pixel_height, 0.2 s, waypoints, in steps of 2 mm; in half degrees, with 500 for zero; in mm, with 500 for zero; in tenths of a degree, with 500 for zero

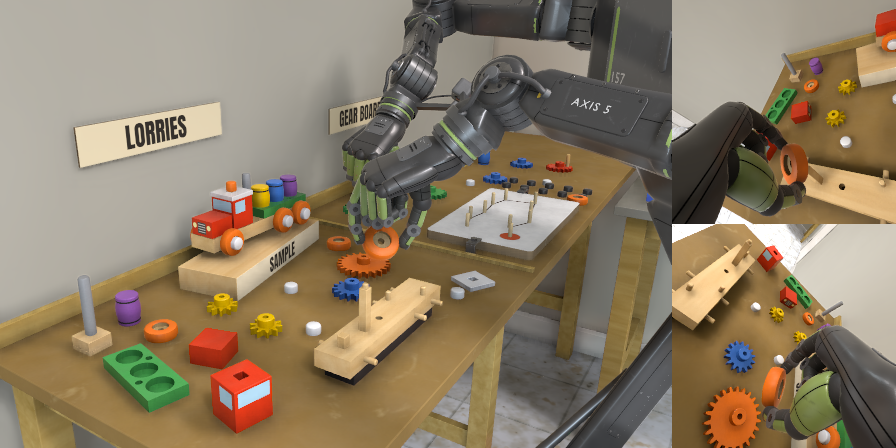R 57 311 996, -14 99 0, -58 -8 -81, 26, tips 15 19 124, 15 74 125, 6 45 63, -10 43 56, -22 41 51. L 58 272 718, -13 98 11, 99 12 9, 26, tips 15 -19 124, 15 -74 125, 6 -45 63, -10 -43 56, -22 -42 51. Base. Camera 1244, 0 34 94, 100 -1 0

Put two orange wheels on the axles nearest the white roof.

R368203464496499495485t501512498i501489498r500500500l500500500 L389240482507493502485t501490499i501511498m500500500r500500500l500500500 B500500500
